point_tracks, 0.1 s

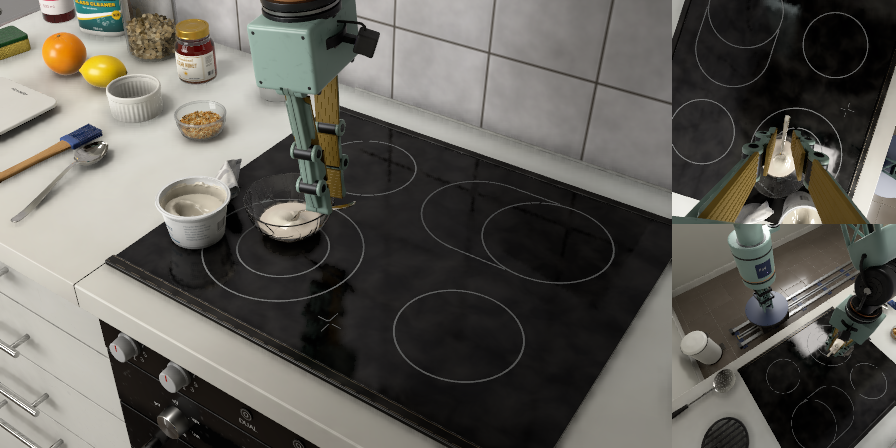R -15 -47 1077, 10 82 57, -43 55 -71, 28. Camera 1606, -1 -80 -60
0: (313.0, 102.5, 1.008)
1: (331.8, 177.0, 1.094)
2: (315.3, 196.4, 1.060)

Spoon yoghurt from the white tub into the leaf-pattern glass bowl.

0: (308.3, 77.4, 0.987)
1: (327.8, 155.4, 1.072)
2: (310.8, 174.5, 1.038)
